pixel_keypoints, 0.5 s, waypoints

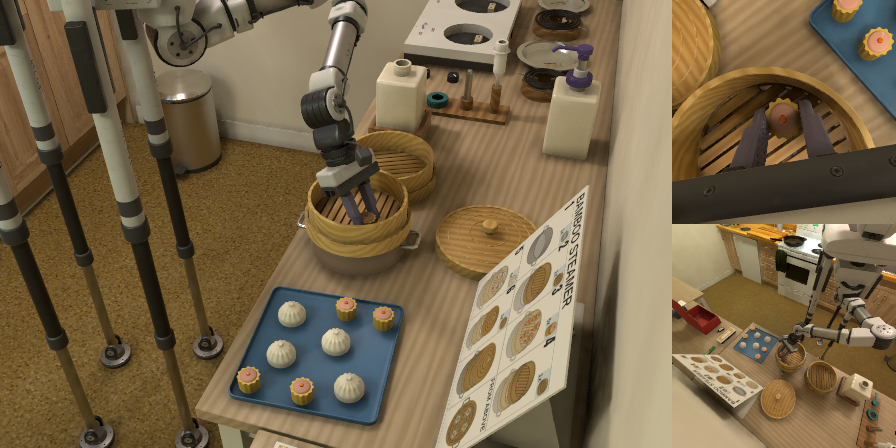R 57 -10 1360, 36 88 31, -69 48 -55, 31. Base. Camera 972, -3 -77 -64

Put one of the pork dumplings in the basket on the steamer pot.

R507408503541482506517507500 B500500500
